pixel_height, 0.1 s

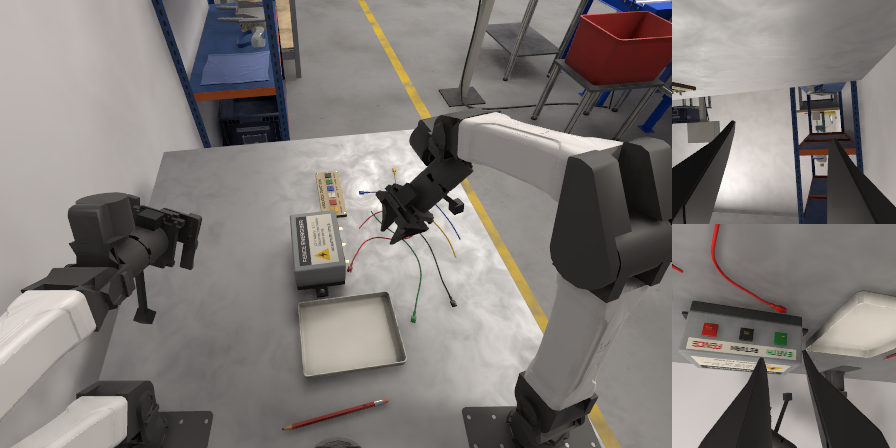R 102 532 432, -64 74 -19, 48 19 -86, 30. L -306 516 404, 5 47 88, -95 -24 18, 75. Camera 629, -1 76 65, 100 1 0

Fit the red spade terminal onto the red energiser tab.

R380241081495481496501
